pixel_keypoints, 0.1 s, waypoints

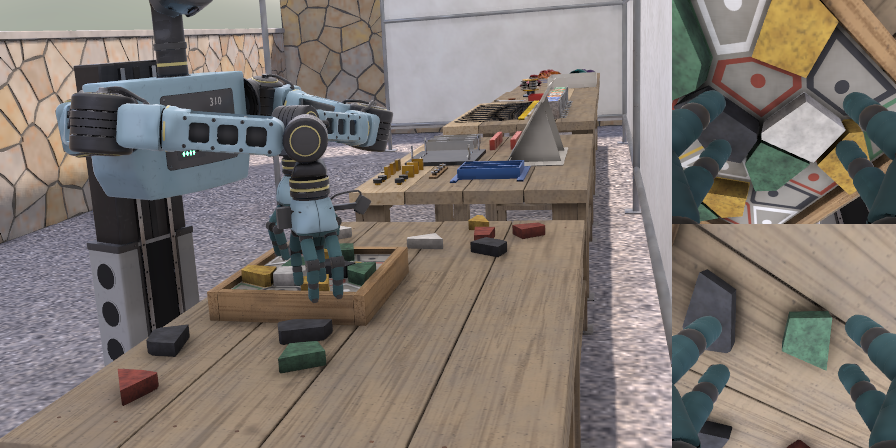R -28 90 1271, 7 97 21, 28 18 -94, 77, tips 19 -47 131, 19 46 131, -19 47 131, -19 -47 131. L -55 41 1509, 8 97 22, -92 15 -36, 73, tips 19 45 131, 19 -45 131, -19 -45 131, -19 45 131. Base. Camera 464, -7 -98 -21

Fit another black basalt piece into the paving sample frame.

R475471500473575502490600498t500500500m500500500r500500500 L463435500444539499494526501t500500500i500500500m500499500r500501500 B501539424
